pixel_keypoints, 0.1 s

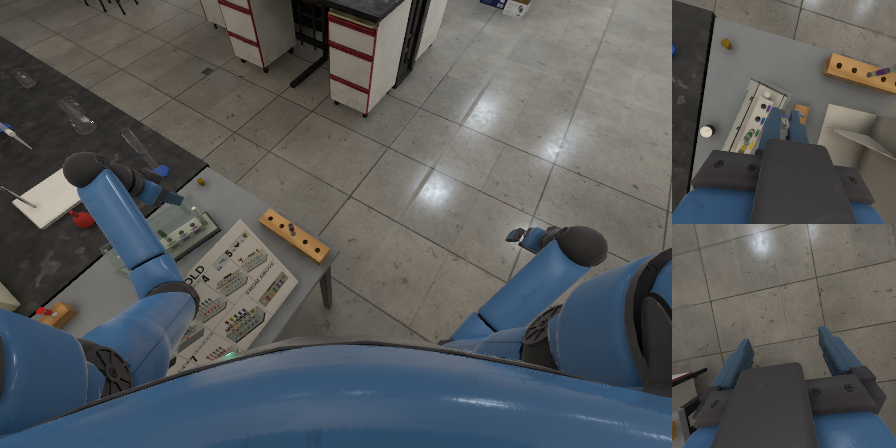R 507 60 720, 28 9 96, 82 50 -28, 94. L -449 -72 771, 21 15 97, 86 45 -25, 15. Base. Camera 885, 0 -48 -88

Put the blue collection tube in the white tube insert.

R714532500671516500715551500 L283449525327471520323465517 B500500500
